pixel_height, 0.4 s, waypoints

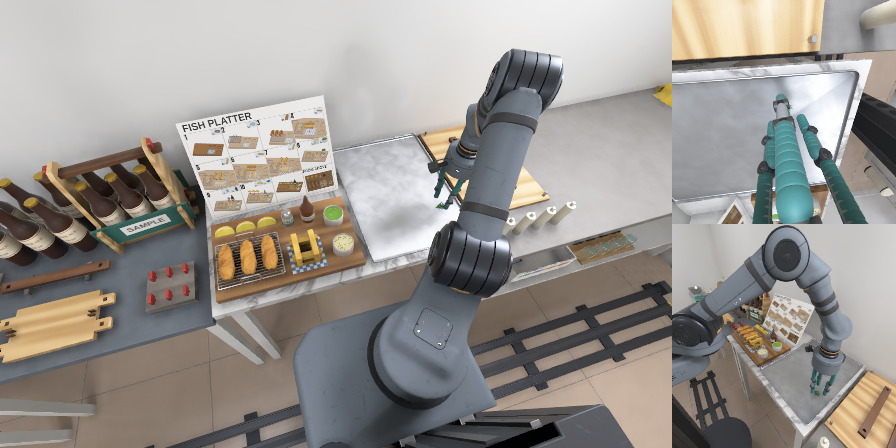R 348 752 591, 0 100 -1, 82 -1 -57, 42. Base. Camera 800, 0 84 55, 100 0 0

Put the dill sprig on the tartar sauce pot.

R442201027501498501500
